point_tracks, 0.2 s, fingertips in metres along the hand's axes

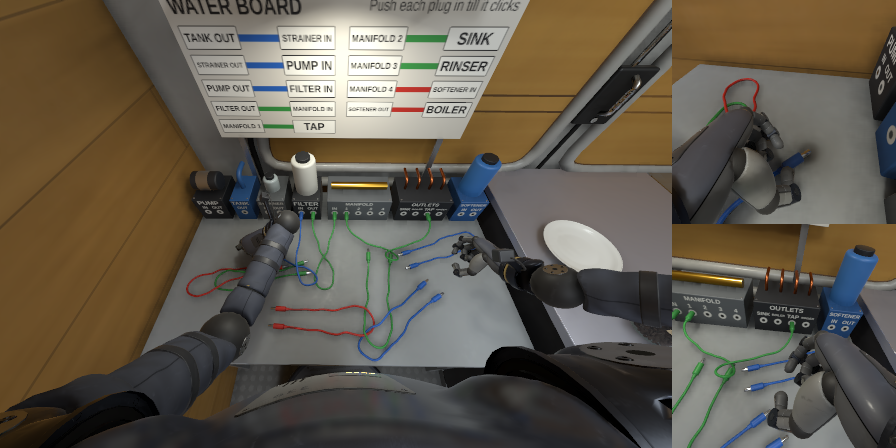R 307 96 595, -47 40 79, 27 -78 56, 14, tips 17 26 106, 17 67 107, 6 44 74, -10 40 66, -21 39 60. L -288 64 789, -28 17 94, 83 -45 33, 14, tips 18 -26 106, 17 -67 107, 6 -44 75, -10 -40 66, -21 -39 60. Base. Head -6 54. Camera 702, 0 -58 -81
0: (498.0, 244.4, 0.501)
1: (450.9, 264.8, 0.586)
2: (450.6, 253.5, 0.605)
3 thumb: (0.017, 0.026, 0.106)
4 index: (0.017, 0.067, 0.107)
5 middle: (0.006, 0.044, 0.074)
6 ring: (-0.010, 0.040, 0.066)
7 little: (-0.021, 0.039, 0.060)
10: (250.6, 237.5, 0.676)
11: (257.6, 238.9, 0.795)
12: (248.4, 243.5, 0.783)
13 thumb: (0.018, -0.026, 0.106)
14 index: (0.017, -0.067, 0.107)
15 middle: (0.006, -0.044, 0.075)
16 ring: (-0.010, -0.040, 0.066)
17 little: (-0.021, -0.039, 0.060)
base: (0.000, 0.000, 0.000)
head: (-0.099, 0.948)

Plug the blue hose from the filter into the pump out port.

0: (498.1, 244.5, 0.501)
1: (451.0, 264.9, 0.585)
2: (450.7, 253.6, 0.604)
4 index: (0.017, 0.066, 0.107)
6 ring: (-0.010, 0.040, 0.067)
7 little: (-0.021, 0.038, 0.060)
10: (251.7, 240.2, 0.691)
11: (258.5, 241.1, 0.810)
12: (249.5, 245.7, 0.798)
14 index: (0.017, -0.067, 0.108)
base: (0.000, 0.000, -0.001)
